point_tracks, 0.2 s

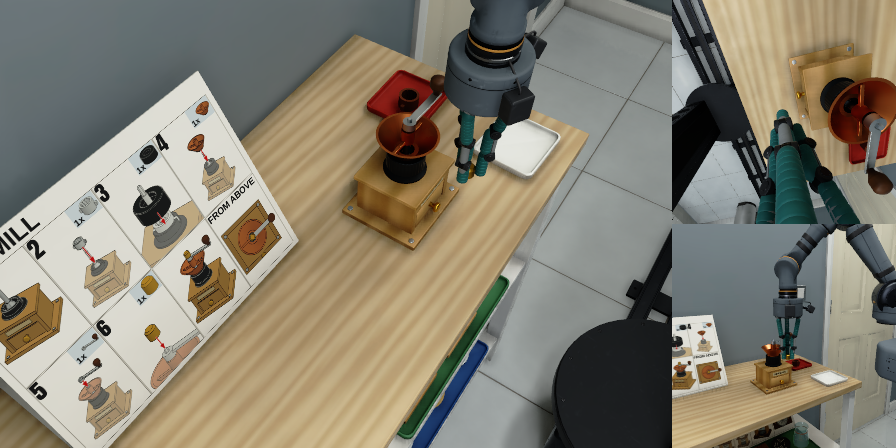R 183 -80 955, 1 61 79, -100 -6 6, 17. Camera 864, -1 -61 -80
0: (481.2, 100.2, 0.860)
1: (481.6, 166.1, 0.954)
2: (454.2, 164.7, 0.956)

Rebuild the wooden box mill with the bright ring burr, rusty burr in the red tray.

0: (457.8, 64.3, 0.842)
1: (457.4, 134.6, 0.936)
2: (435.9, 133.5, 0.938)
